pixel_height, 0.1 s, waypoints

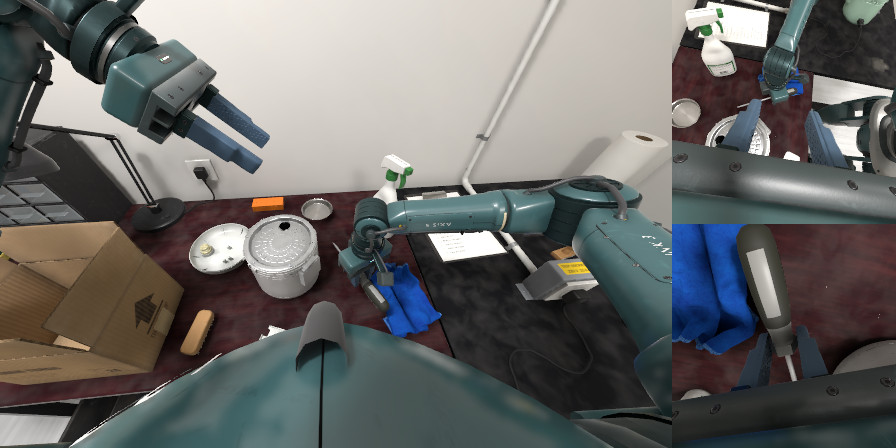R 63 503 280, -1 100 -2, -85 -2 -52, 28. L -103 142 260, 70 71 4, 5 1 -100, 50. Base. Head -2 47. Camera 576, 0 74 68, 100 0 0

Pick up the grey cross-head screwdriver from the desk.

R361273104487531503472 L253147434501501500500 B500500500 E499500
